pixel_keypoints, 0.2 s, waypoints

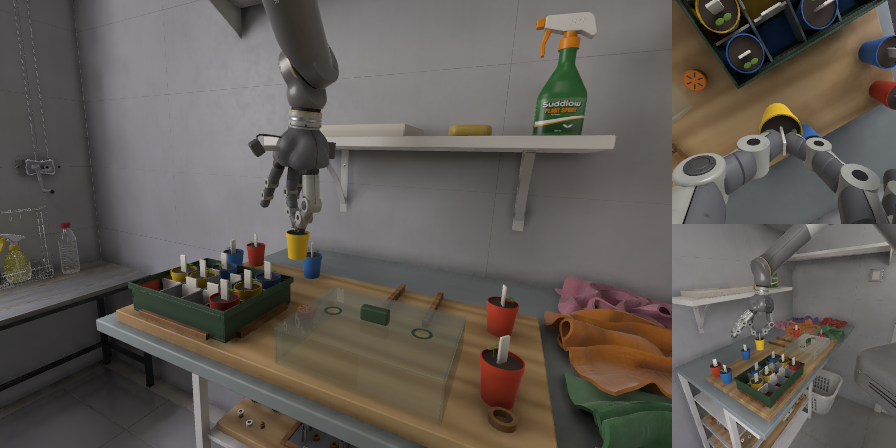R -75 -10 667, -10 94 33, -50 -34 80, 0, tips 0 -12 175, 30 113 166, 0 8 177, -30 111 168. Base. Camera 294, 3 -98 -19

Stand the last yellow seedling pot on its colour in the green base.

R456374472455471473452467475t500511495i500492505m500484492r500492505 B500500500
